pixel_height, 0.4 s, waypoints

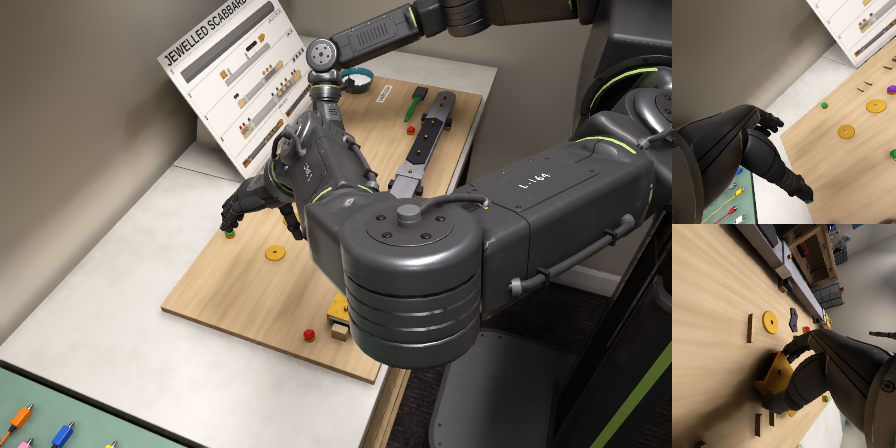R -47 711 893, -36 92 -18, 46 0 -89, 54, tips 12 6 104, 20 71 105, 5 73 105, -8 34 55, -18 33 50. L -117 560 547, 0 100 0, 93 0 -37, 81, tips 13 10 103, 18 -89 104, 3 -90 105, -11 -90 102, -24 -88 86. Base. Camera 744, -2 71 70, 100 3 0

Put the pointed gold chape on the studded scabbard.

R322157033500500500480t501515499i500491500m500492499r500500498l501500498 L266225184 B500500500
